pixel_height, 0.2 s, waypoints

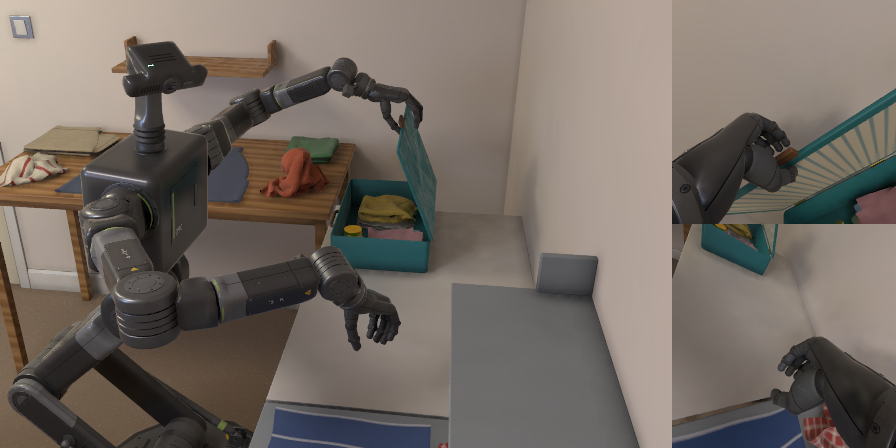R 52 800 1142, 0 100 1, 69 -1 72, 28, tips 15 25 124, 21 68 125, 4 69 125, -13 69 122, -27 71 109. L 189 613 1852, 43 90 -6, -89 43 14, 31, tips 15 -24 124, 21 -69 125, 4 -69 125, -13 -70 122, -28 -72 109. Base. Camera 951, 0 44 90, 100 0 0

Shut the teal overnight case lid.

R364338152500500500501t500500500i500501500m500500500r500500500l500500500 L397128328499500498499t499499500i500500500m500500500r500500500l500500500 B500500500
